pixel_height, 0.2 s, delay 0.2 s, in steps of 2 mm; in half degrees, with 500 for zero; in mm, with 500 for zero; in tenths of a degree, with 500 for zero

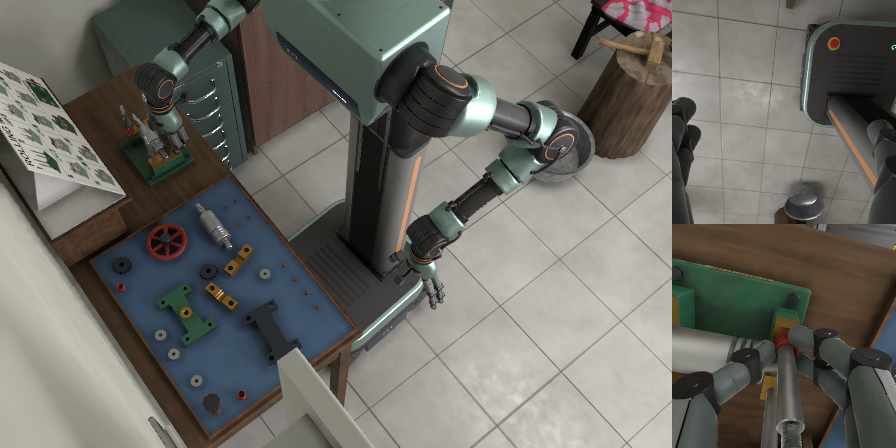R -377 1557 1031, 0 100 -4, 80 -2 -60, 9, tips 0 -14 145, 12 12 147, -12 12 147. L 222 1613 689, 0 100 0, -67 0 74, 126, tips 0 75 145, 12 -74 147, -12 -74 147. Base. Camera 2446, 2 89 46, 100 -2 0

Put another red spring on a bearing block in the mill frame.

R171142444500500500511t500493500i500507500m500507500 L414279417 B500500500
